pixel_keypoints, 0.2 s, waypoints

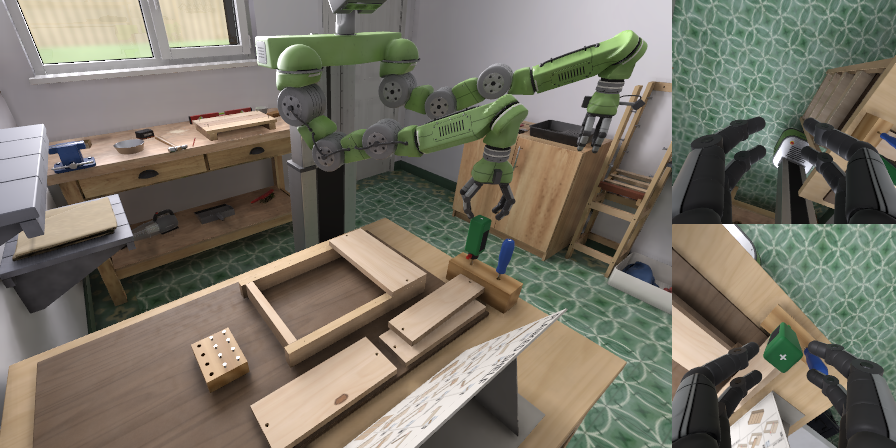R 396 -34 925, 2 86 51, 99 5 -13, 54, tips 18 -35 146, 18 35 147, -18 35 147, -18 -35 147. L 754 -238 1031, 1 86 51, -50 45 -74, 42, tips 18 29 147, 18 -29 147, -18 -29 146, -18 28 146. Base. Camera 700, -1 -86 -52

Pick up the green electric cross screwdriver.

R653434516628494516659496515t500500500i500500500m500500500r500499500 L765318500749385496749375503t500500500i500499500m500500500r500500500 B500500500
